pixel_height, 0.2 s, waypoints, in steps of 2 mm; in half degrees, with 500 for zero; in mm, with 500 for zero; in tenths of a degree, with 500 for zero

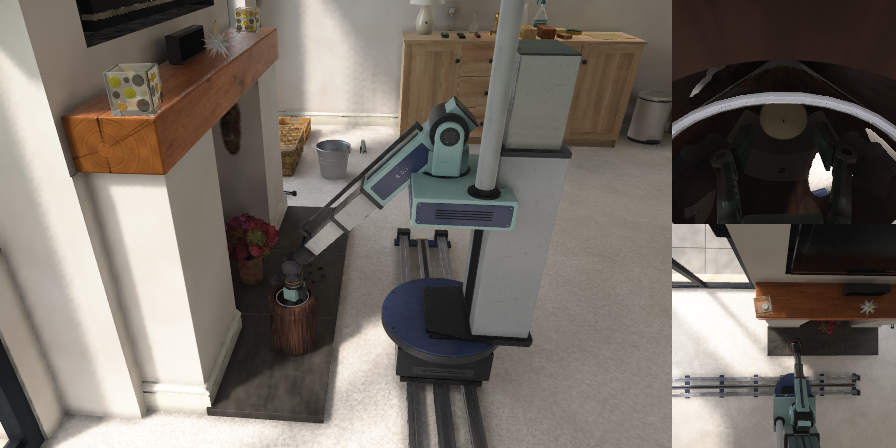R -161 1211 1474, 1 100 0, 47 0 88, 67. Base. Camera 1395, 0 49 87, 100 1 0

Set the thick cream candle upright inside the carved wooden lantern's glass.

R294292140 B500500500
